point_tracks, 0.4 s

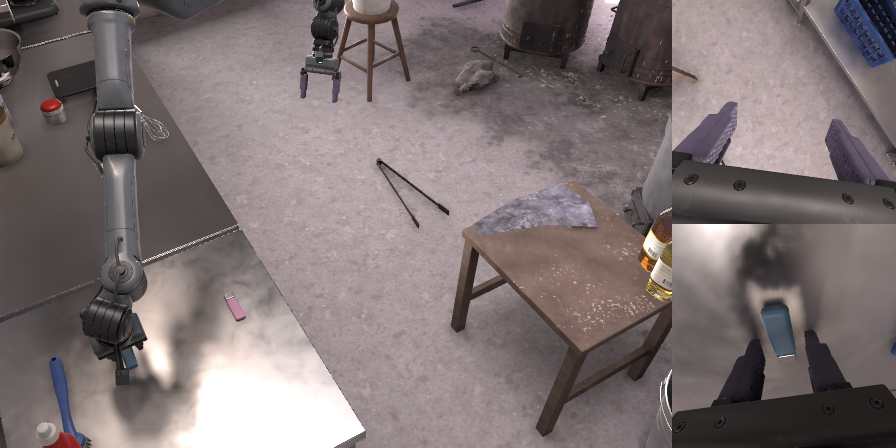R -433 254 1278, -16 41 90, -88 36 -32, 44. L -53 -404 1970, -9 93 35, -96 -18 22, 94. Base. Camera 1990, -3 -70 -71
0: (114.9, 332.1, 1.170)
1: (139.4, 340.4, 1.288)
2: (108.8, 353.5, 1.267)
10: (321.3, 56.6, 1.928)
11: (301.1, 93.0, 1.983)
12: (335.4, 97.9, 1.957)
base: (0.000, 0.000, 0.000)

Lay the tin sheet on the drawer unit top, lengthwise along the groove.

0: (115.6, 319.4, 1.157)
1: (137.7, 330.2, 1.274)
2: (108.4, 343.3, 1.252)
